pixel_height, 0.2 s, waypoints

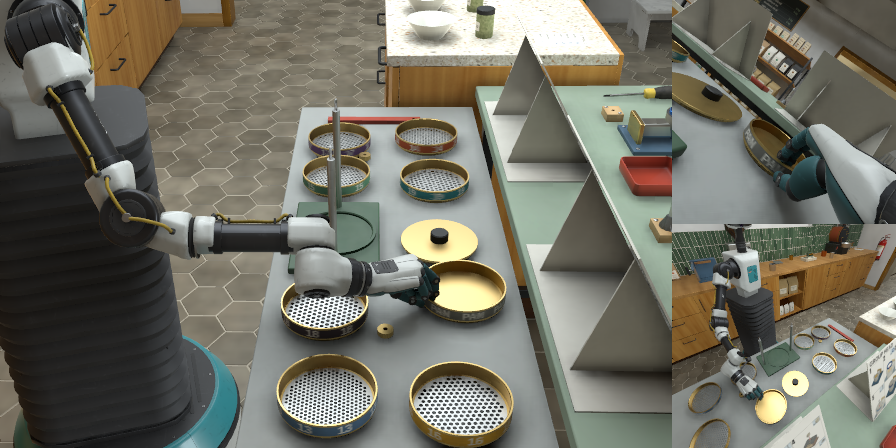R 137 855 1095, 54 83 14, 80 -56 21, 1, tips 15 37 124, 24 53 125, 7 54 125, -10 42 56, -22 42 51. Base. Camera 878, -1 54 84, 100 2 0

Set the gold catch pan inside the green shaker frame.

R423289041500500500499t502518493i498491496m498490495r500502499l501499501 B500500500
